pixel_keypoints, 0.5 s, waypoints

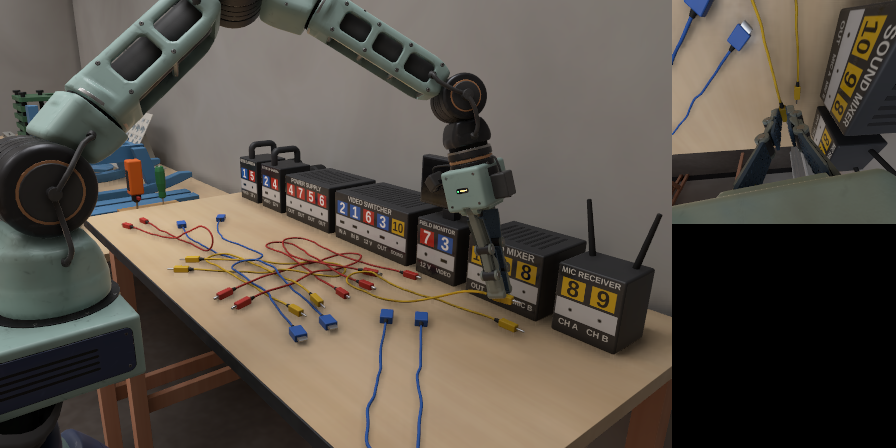R 244 89 813, 24 96 11, 61 -24 75, 11. Base. Camera 415, 0 -95 -30

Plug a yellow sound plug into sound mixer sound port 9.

R626470495645578534639570527 B500500500
